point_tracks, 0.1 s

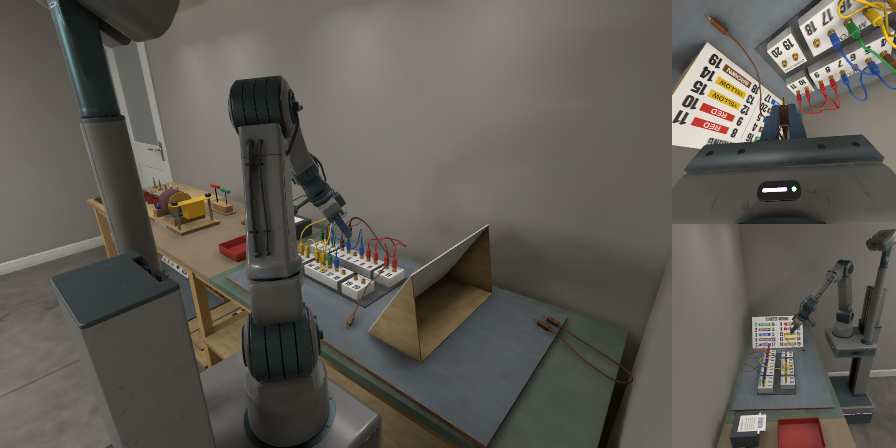R 30 22 1029, 53 74 42, -25 -34 91, 12. Base. Camera 629, -4 -93 -36
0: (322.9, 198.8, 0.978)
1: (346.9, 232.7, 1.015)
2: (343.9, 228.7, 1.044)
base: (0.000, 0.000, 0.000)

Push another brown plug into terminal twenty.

0: (332.6, 216.2, 0.997)
1: (356.9, 245.1, 1.047)
2: (354.0, 242.6, 1.064)
